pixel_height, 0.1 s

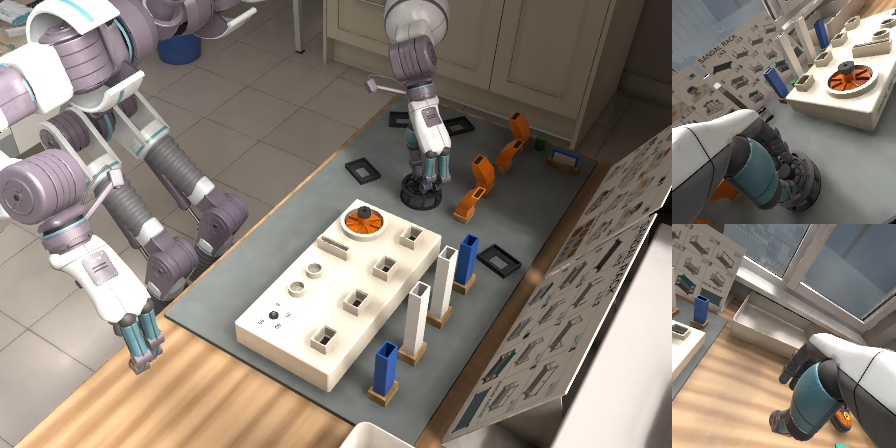R -279 841 665, -1 100 0, 67 0 -75, 45, tips 22 26 153, 30 90 155, 6 91 155. L 199 1011 1245, -1 100 0, -45 -1 89, 26, tips 21 -35 153, 34 -82 154, 9 -81 155. Base. Camera 1077, 1 68 73, 100 -1 0

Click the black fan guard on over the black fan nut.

R131339236500500500501t500500500i500500500 L422176065500500500492t500495500i500504500m500505500 B500500500
